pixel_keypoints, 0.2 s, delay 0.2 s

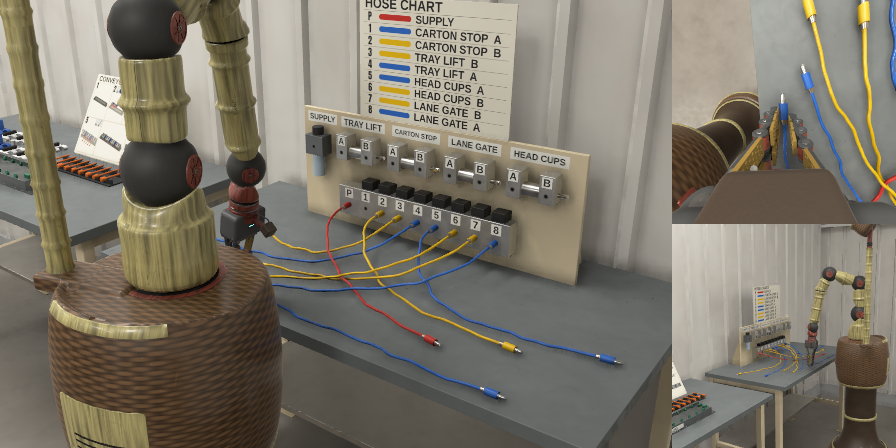R -218 123 1710, -11 87 48, 63 -31 71, 14. Base. Camera 805, -2 -92 -38

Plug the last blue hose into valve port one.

R425483518420552523427548515 B500500500
